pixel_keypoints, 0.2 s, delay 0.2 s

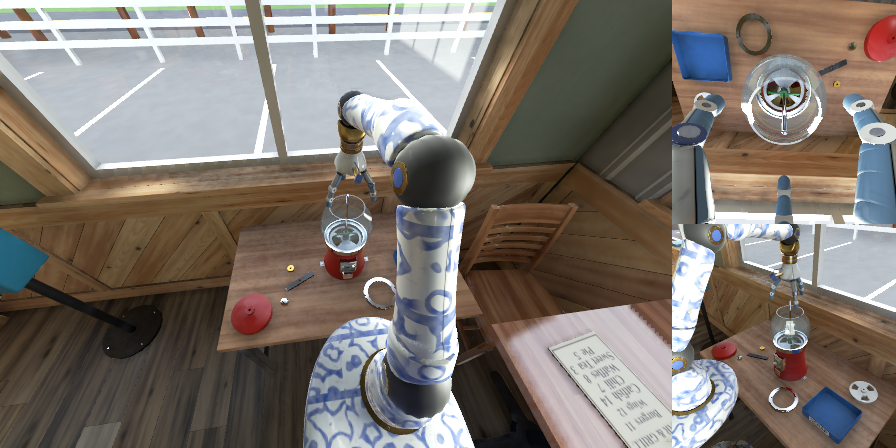R 40 -102 708, -1 67 75, -95 -25 21, 142, tips 0 -80 147, 69 40 147, -69 40 147. Base. Head -7 49. Camera 882, 0 -66 -75

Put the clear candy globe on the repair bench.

R513416538533469537489454531t500500500i500500500m500499500 B500500500
